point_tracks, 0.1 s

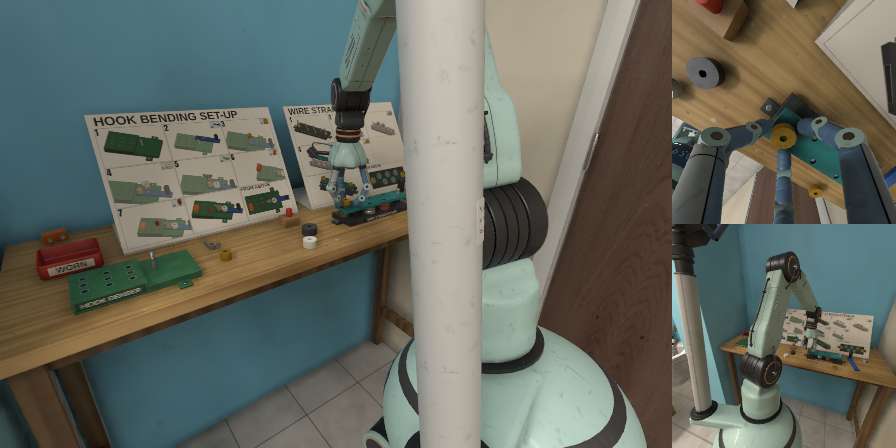R 26 -64 890, -2 91 42, 69 -29 66, 36, tips 0 -26 147, 23 13 146, -23 13 147. Base. Camera 364, 2 -91 -41
0: (346.5, 151.6, 0.840)
1: (337.4, 200.8, 0.872)
2: (352.2, 195.4, 0.909)
3: (0.000, -0.026, 0.147)
4: (0.023, 0.013, 0.146)
5: (-0.023, 0.013, 0.147)
base: (0.000, 0.000, 0.000)

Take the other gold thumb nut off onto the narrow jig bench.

0: (346.4, 151.6, 0.840)
1: (337.7, 200.7, 0.873)
2: (351.8, 195.5, 0.908)
3: (0.000, -0.023, 0.147)
4: (0.021, 0.012, 0.146)
5: (-0.020, 0.012, 0.147)
